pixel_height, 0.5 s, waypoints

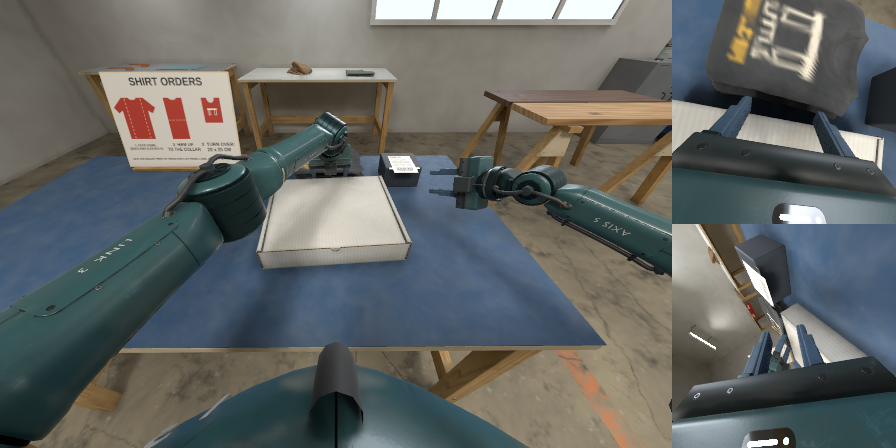R 256 305 500, -49 43 76, 4 88 -47, 35. L -20 349 627, -3 81 58, 100 -1 7, 87. Base. Head 0 42. Camera 424, 0 67 74, 100 0 0

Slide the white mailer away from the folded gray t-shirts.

R424177086520497505497 L329174067501500500500 B500500500
